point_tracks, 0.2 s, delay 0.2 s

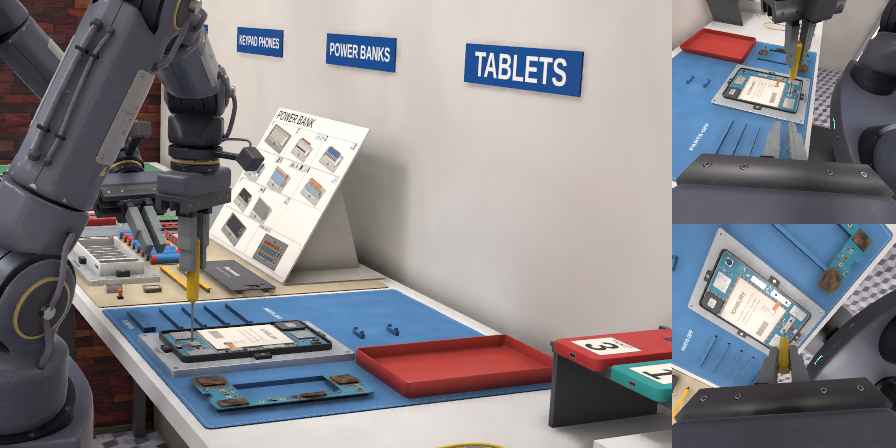R -188 48 1470, -5 98 18, -43 14 -89, 15. L -263 28 1605, 42 75 -52, -83 8 -55, 9. Base. Camera 1301, 4 -98 -18
0: (194.2, 169.2, 1.448)
1: (199.0, 257.4, 1.486)
2: (184.6, 262.1, 1.455)
10: (125.1, 181.1, 1.667)
11: (142.4, 243.1, 1.597)
12: (161.1, 241.3, 1.613)
base: (0.000, 0.000, 0.000)

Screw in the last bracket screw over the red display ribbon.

0: (193.4, 171.2, 1.448)
1: (199.4, 261.7, 1.472)
2: (184.1, 261.8, 1.468)
10: (125.2, 181.1, 1.668)
11: (142.4, 243.1, 1.597)
12: (161.3, 241.3, 1.614)
